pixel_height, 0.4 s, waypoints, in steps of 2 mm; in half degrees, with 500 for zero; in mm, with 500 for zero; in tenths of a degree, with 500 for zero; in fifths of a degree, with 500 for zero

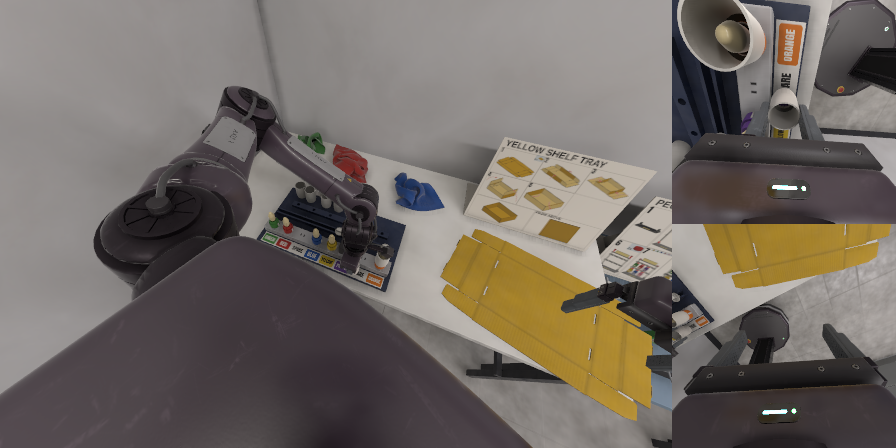R 447 403 49, 0 100 0, 72 0 -69, 110. L 52 673 281, 0 100 0, -39 0 -92, 41. Base. Head 44 57. Camera 1542, 0 84 54, 100 0 0

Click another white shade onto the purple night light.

R611332570 L352243485500500500490 B500500500 E499500
